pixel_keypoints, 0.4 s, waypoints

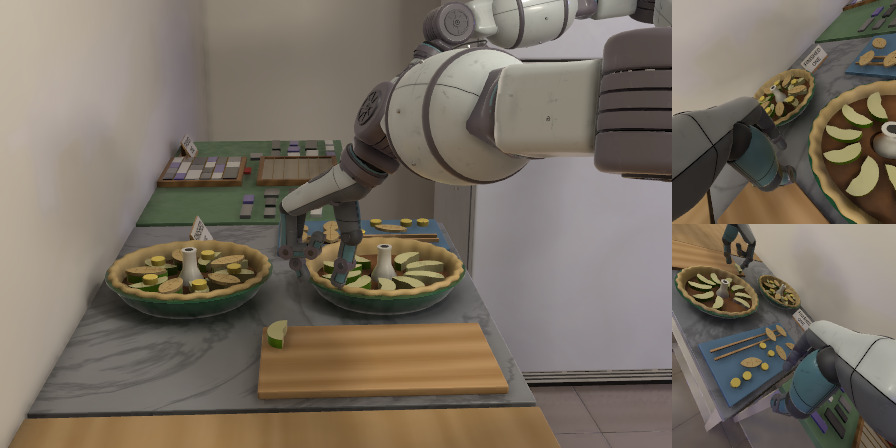R 130 -142 1654, 1 95 30, -84 17 -52, 27, tips 21 25 153, 22 91 155, 9 55 93. L -22 66 1211, 1 95 31, 93 11 -36, 17, tips 22 -32 153, 23 -84 155, 9 -55 91. Camera 513, 0 -95 -30

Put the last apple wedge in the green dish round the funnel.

R568293500576386499558390501t500500500i500500500m500500500 L442489453456617458432616450t500500500i500500500m500500501
